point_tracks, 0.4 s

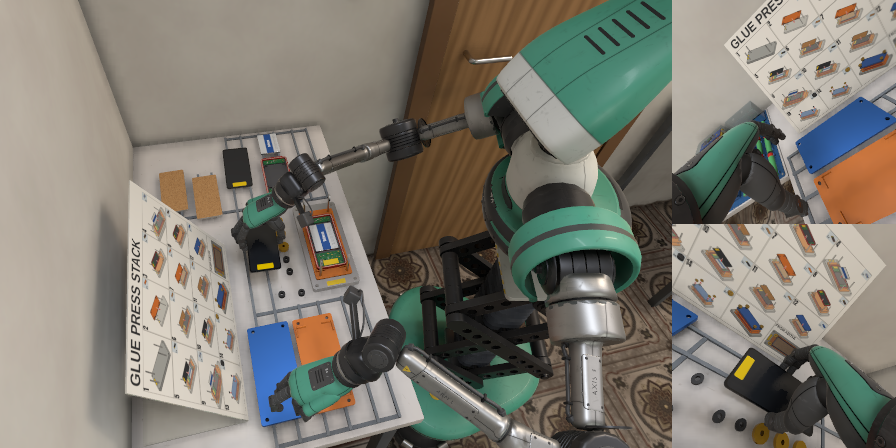R -172 40 1081, -7 62 78, -98 11 -18, 65, tips 15 6 125, 24 86 125, 7 87 125, -10 41 57, -21 40 52. L -47 298 817, -6 61 79, 97 -16 20, 93, tips 16 7 124, 23 -101 125, 6 -101 125, -10 -40 66, -22 -39 60. Base. Camera 948, 6 -62 -78
0: (257.6, 206.7, 0.988)
1: (279.2, 238.3, 1.089)
2: (242.1, 242.8, 1.074)
3: (0.015, 0.006, 0.125)
4: (0.024, 0.086, 0.125)
5: (0.007, 0.087, 0.125)
6: (-0.010, 0.041, 0.057)
7: (-0.021, 0.040, 0.052)
10: (309.6, 368.4, 0.723)
11: (339.6, 386.4, 0.829)
12: (276.3, 401.1, 0.806)
13: (0.016, 0.007, 0.124)
14: (0.023, -0.101, 0.125)
15: (0.006, -0.101, 0.125)
16: (-0.010, -0.040, 0.066)
17: (-0.022, -0.039, 0.060)
base: (0.000, 0.000, 0.000)

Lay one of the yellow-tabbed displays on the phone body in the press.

0: (295.9, 186.8, 0.974)
1: (311.2, 220.5, 1.074)
2: (280.7, 225.0, 1.060)
3: (0.016, 0.020, 0.124)
4: (0.023, 0.078, 0.125)
5: (0.007, 0.081, 0.125)
6: (-0.010, 0.044, 0.056)
7: (-0.022, 0.042, 0.051)
10: (309.8, 368.1, 0.723)
11: (339.7, 386.2, 0.829)
12: (276.4, 400.9, 0.807)
13: (0.016, 0.008, 0.124)
15: (0.006, -0.102, 0.125)
16: (-0.010, -0.040, 0.065)
17: (-0.021, -0.039, 0.060)
